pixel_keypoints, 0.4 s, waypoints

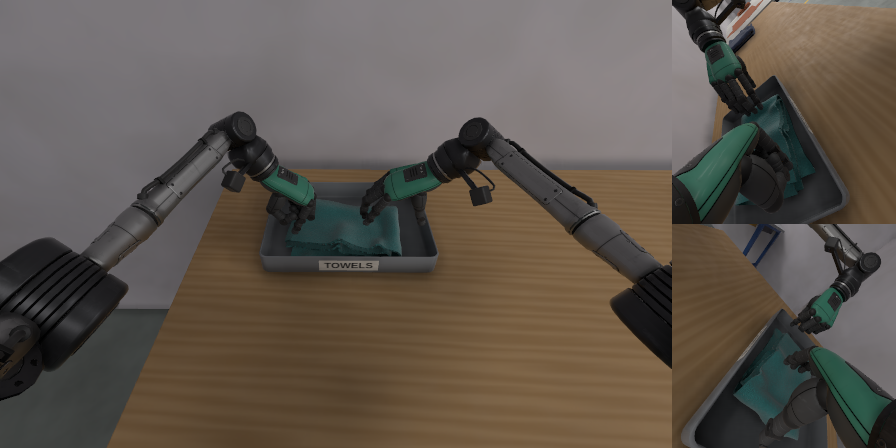R 119 -9 654, -7 61 79, -100 -5 -5, 96, tips 15 -11 123, 21 103 125, 4 104 125, -12 105 122, -28 102 103. L -84 9 650, -10 74 67, -99 -5 -9, 0, tips 21 -44 80, 18 -48 125, 6 -43 74, -10 -40 66, -22 -39 59. Base. Head 0 36. Camera 520, 0 -74 -67

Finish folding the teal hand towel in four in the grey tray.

R572434505581498504532495503t500506501i500495500m500494500r500495500l500499501 L459438509t500500500i499500500m500500500r500500500l500500501 B500500500
